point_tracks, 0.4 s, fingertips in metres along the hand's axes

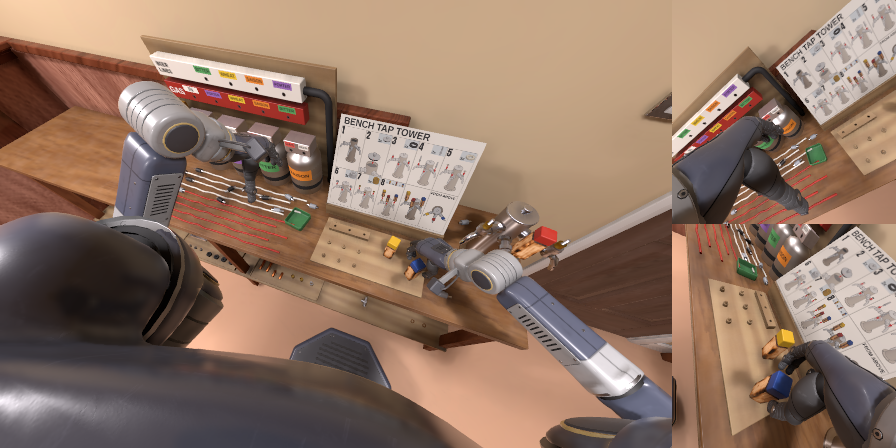R 244 119 660, 0 53 85, -42 -77 48, 49, tips 16 15 125, 24 78 126, 6 79 125, -10 40 66, -22 39 60. L -161 -103 509, 0 54 84, -33 80 -50, 96, tips 15 12 123, 21 -106 124, 4 -106 125, -13 -107 122, -28 -104 102. Base. Camera 1506, 0 -53 -85
0: (432.8, 245.4, 0.558)
1: (424.9, 273.7, 0.643)
2: (410.9, 253.8, 0.676)
3 thumb: (0.016, 0.015, 0.125)
4 index: (0.024, 0.078, 0.126)
5 middle: (0.006, 0.079, 0.125)
6 ring: (-0.010, 0.040, 0.066)
7 little: (-0.022, 0.039, 0.060)
10: (246.4, 131.0, 0.407)
11: (250.7, 196.4, 0.479)
12: (276.0, 160.8, 0.538)
13 thumb: (0.015, 0.012, 0.123)
14 index: (0.021, -0.106, 0.124)
15 middle: (0.004, -0.106, 0.125)
16 ring: (-0.013, -0.107, 0.122)
17 little: (-0.028, -0.104, 0.102)
base: (0.000, 0.000, 0.000)

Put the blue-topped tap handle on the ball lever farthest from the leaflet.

0: (432.9, 245.4, 0.558)
1: (423.2, 271.2, 0.647)
2: (412.5, 256.0, 0.672)
3 thumb: (0.015, 0.023, 0.125)
4 index: (0.024, 0.067, 0.126)
5 middle: (0.006, 0.070, 0.125)
6 ring: (-0.010, 0.041, 0.065)
7 little: (-0.021, 0.039, 0.060)
10: (246.6, 131.0, 0.407)
11: (250.8, 196.4, 0.479)
12: (276.1, 160.8, 0.538)
